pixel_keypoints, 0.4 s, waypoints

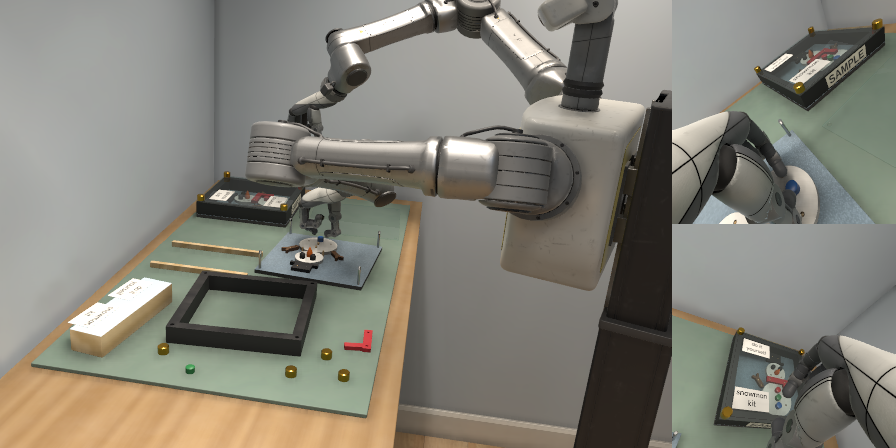R -77 -187 1701, -6 94 34, -83 -24 51, 14, tips 16 30 122, 18 72 124, 6 47 80, -11 44 71. L -36 24 1620, -1 89 45, 91 19 -36, 7, tips 17 -34 122, 18 -67 124, 7 -47 80, -11 -44 71. Base. Camera 635, 6 -93 -35

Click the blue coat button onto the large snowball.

R470310500472385501463382499t500501500i500500500m500500500r500500499 L484445501487518502479515500t501492500i502509500m500500500r500500500 B500500500
